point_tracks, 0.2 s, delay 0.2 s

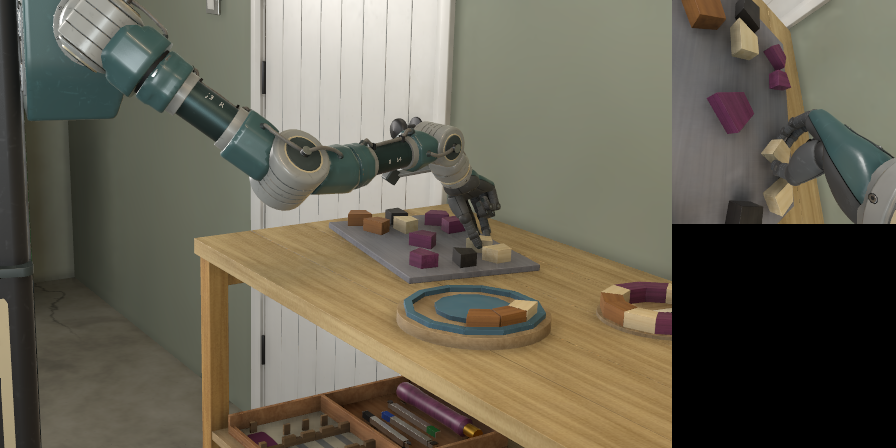R 257 25 2011, 36 92 12, 28 -23 93, 27, tips 15 26 124, 24 68 125, 6 68 125, -10 40 60, -21 40 54. Base. Camera 565, 2 -97 -25
0: (454.6, 175.1, 1.996)
1: (475.9, 240.2, 1.989)
2: (480.2, 233.9, 2.032)
3: (0.015, 0.026, 0.124)
4: (0.024, 0.068, 0.125)
5: (0.006, 0.068, 0.125)
6: (-0.010, 0.040, 0.060)
7: (-0.021, 0.040, 0.054)
base: (0.000, 0.000, 0.000)

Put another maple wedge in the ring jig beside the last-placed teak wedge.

0: (455.1, 162.6, 1.990)
1: (477.1, 227.0, 1.989)
2: (480.0, 222.8, 2.019)
3: (0.017, 0.045, 0.118)
4: (0.023, 0.058, 0.122)
5: (0.005, 0.058, 0.121)
6: (-0.010, 0.041, 0.057)
7: (-0.021, 0.040, 0.052)
